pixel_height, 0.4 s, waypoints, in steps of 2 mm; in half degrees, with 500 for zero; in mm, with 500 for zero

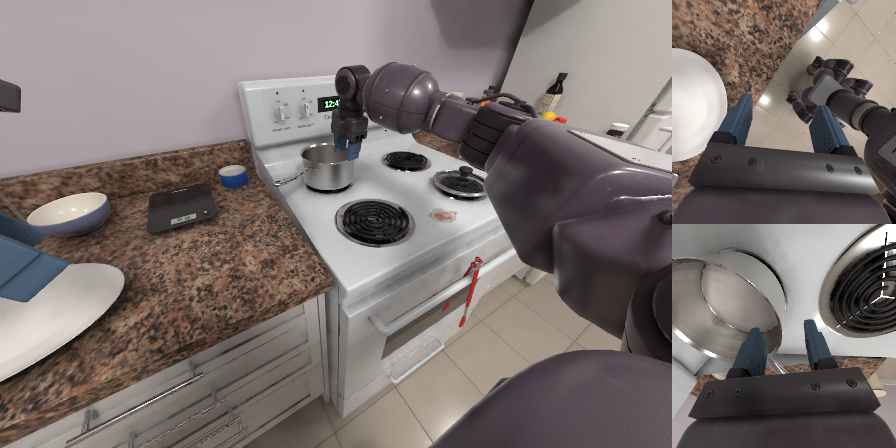R 30 253 672, -6 99 8, 59 11 -80, 47. L -283 154 150, 26 93 27, 83 -7 -56, 72. Camera 1307, 0 61 79, 100 0 0

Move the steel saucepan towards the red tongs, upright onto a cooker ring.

R346152524500500500496 L020257577
